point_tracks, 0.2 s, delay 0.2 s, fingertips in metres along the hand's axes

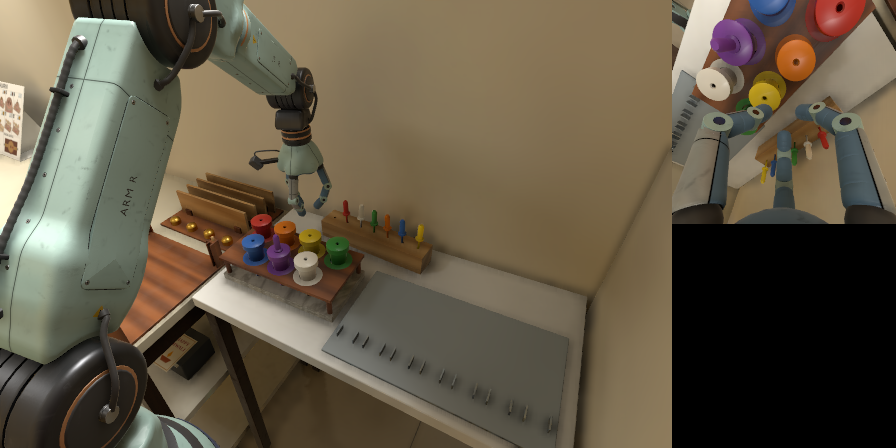R -66 -43 847, 7 83 56, 33 -55 77, 31, tips 0 -24 147, 20 12 147, -20 12 147. Base. Camera 644, -5 -80 -60
0: (298.2, 153.3, 0.780)
1: (300.5, 209.4, 0.827)
2: (309.6, 197.8, 0.866)
3 thumb: (0.000, -0.024, 0.147)
4 index: (0.020, 0.012, 0.147)
5 middle: (-0.020, 0.012, 0.147)
base: (0.000, 0.000, 0.000)

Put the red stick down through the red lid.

0: (328.5, 145.2, 0.839)
1: (328.7, 197.4, 0.891)
2: (335.9, 186.5, 0.929)
3 thumb: (0.000, -0.023, 0.147)
4 index: (0.020, 0.011, 0.147)
5 middle: (-0.021, 0.012, 0.147)
